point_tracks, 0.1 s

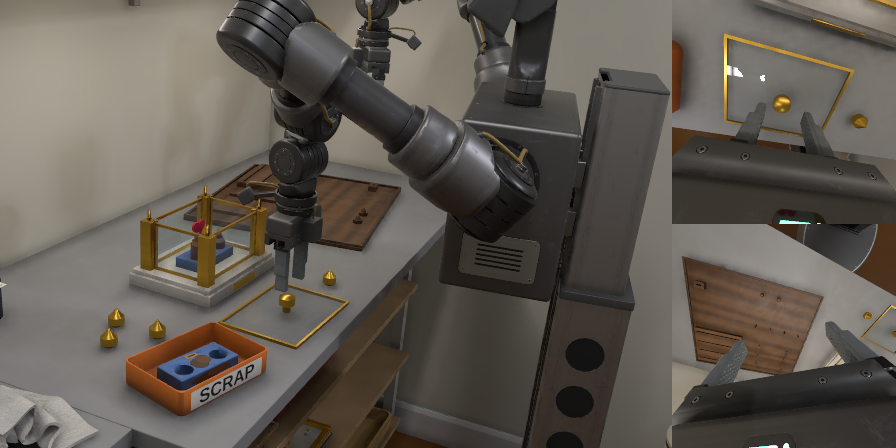R 66 -254 1670, -8 93 34, 22 35 -91, 110. L -77 90 1335, -9 93 35, 43 -28 86, 50. Base. Camera 1423, 8 -93 -35
0: (372.1, 44.4, 1.629)
1: (358.7, 95.7, 1.729)
2: (374.7, 109.1, 1.611)
10: (294.0, 209.5, 1.293)
11: (298.9, 269.6, 1.365)
12: (279.1, 283.8, 1.305)
base: (0.000, 0.000, 0.000)

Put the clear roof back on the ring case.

0: (372.2, 44.3, 1.629)
1: (358.7, 95.7, 1.729)
2: (374.7, 109.1, 1.611)
10: (292.2, 218.5, 1.296)
11: (296.4, 278.7, 1.365)
12: (278.1, 291.9, 1.310)
